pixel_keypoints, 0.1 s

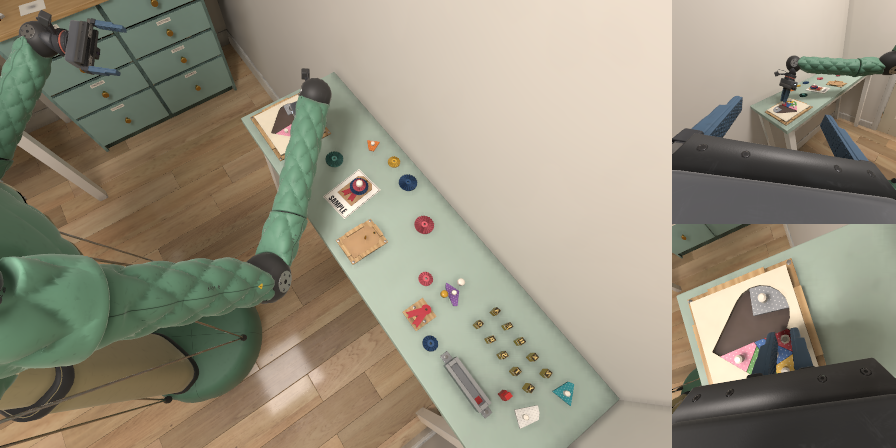R -103 -362 1115, -23 -7 97, 89 -42 18, 20. L -597 -474 924, 99 14 1, -14 99 -1, 110. Base. Camera 936, -1 -38 -92

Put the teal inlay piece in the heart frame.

R476314462465332467477327466 L238231500 B500500500
